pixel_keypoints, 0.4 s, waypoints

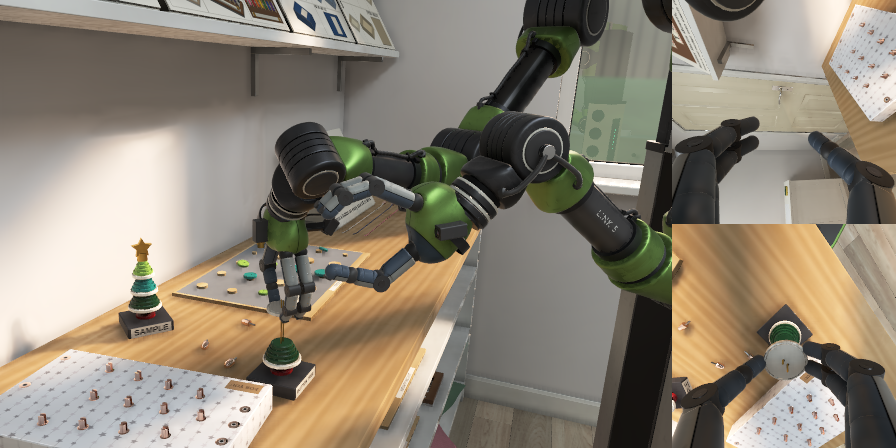R -79 117 830, -4 96 27, 53 25 -81, 40, tips 0 -28 145, 12 28 146, -12 29 147. L 0 17 595, -96 16 -22, 9 95 30, 53, tips 0 35 145, 12 -35 146, -12 -35 146. Base. Camera 1265, 4 -96 -26

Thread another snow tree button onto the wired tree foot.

R447544515440648507453666522t500516495i500488497m500485496 L602493500502571502494470500t500500500i500500500m500500500 B499500501
